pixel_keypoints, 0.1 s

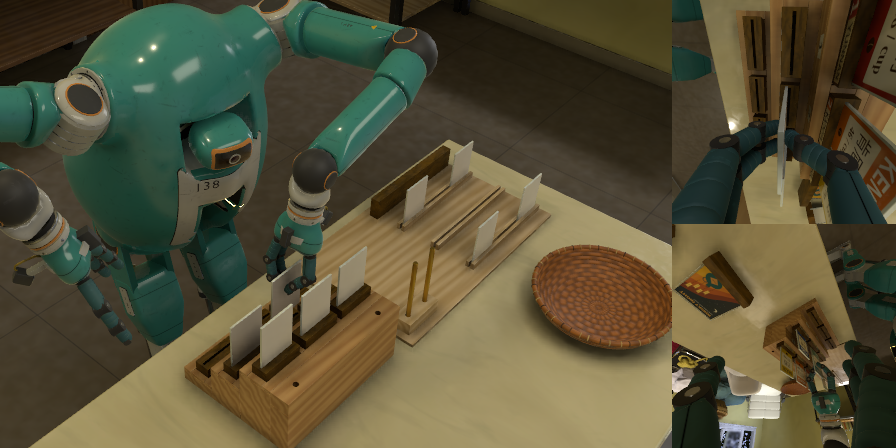R -318 108 1301, 41 60 68, -31 -61 73, 126, tips 0 -75 146, 12 74 147, -12 74 147. L -85 105 1561, -22 81 54, 76 49 -43, 0, tips 0 7 145, 12 -9 146, -12 -8 146. Base. Camera 2025, 5 -77 -64

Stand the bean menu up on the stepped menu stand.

R230538500287662500274561500t500500500i500500500m500500500 L463514501452602500444593500t500477486i500518491m500518491 B500500500
